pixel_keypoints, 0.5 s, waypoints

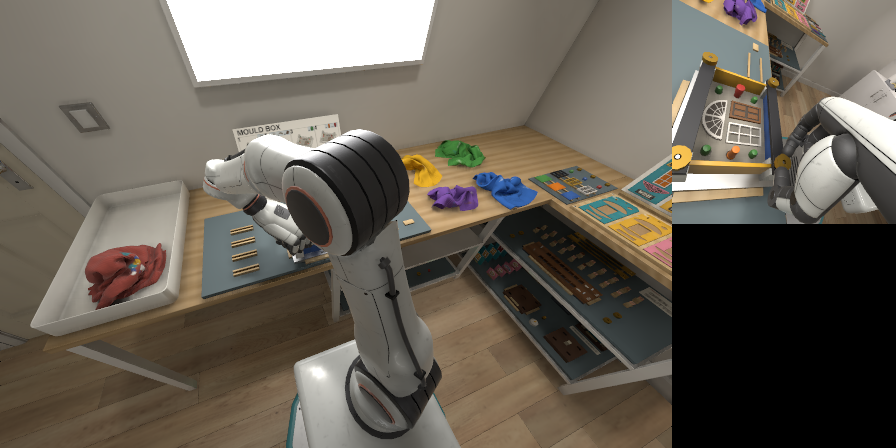R -121 68 734, 0 67 74, 99 11 -10, 8, tips 24 46 154, 25 86 157, 9 64 89, -14 61 80, -31 60 72. Base. Camera 669, 0 -68 -74

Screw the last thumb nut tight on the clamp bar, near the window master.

R454492505458527510460534497t501503499i501496499m500500500r500500500l501500500 B500500500
